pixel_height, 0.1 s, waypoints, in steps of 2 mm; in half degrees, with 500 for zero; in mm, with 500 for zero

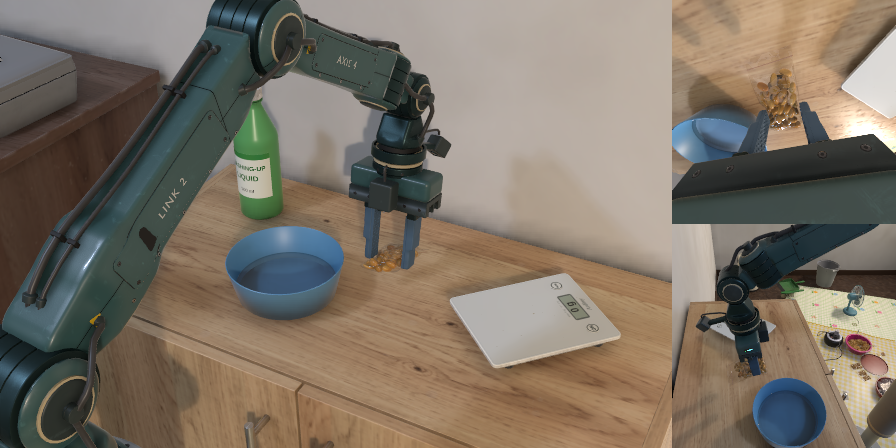R 48 679 967, -9 98 -15, 86 0 -50, 43. Camera 1546, -2 55 84, 100 3 0

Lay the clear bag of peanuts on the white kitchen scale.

R390246438500500500499
